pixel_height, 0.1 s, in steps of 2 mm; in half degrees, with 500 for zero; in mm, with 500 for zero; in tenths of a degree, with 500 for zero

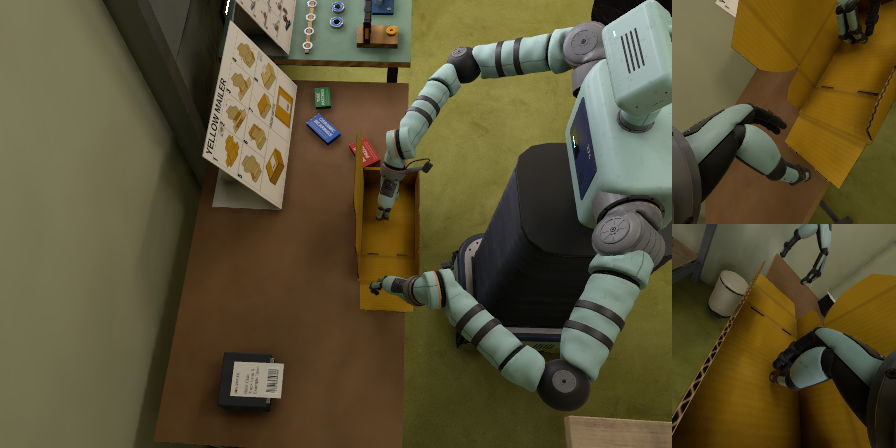R 79 1337 657, -3 100 -7, -41 -7 -91, 3, tips 13 31 105, 18 48 105, 4 47 105. L 86 1283 415, 2 100 -1, 92 -2 -39, 64, tips 13 -3 104, 18 -79 106, 3 -80 105. Base. Camera 2183, -4 90 43, 100 4 0

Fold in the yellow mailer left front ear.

R386213423500500500499t500500500i500500500m500500500 L412294453504517507478t500487500i500511500m500513501 B500500500
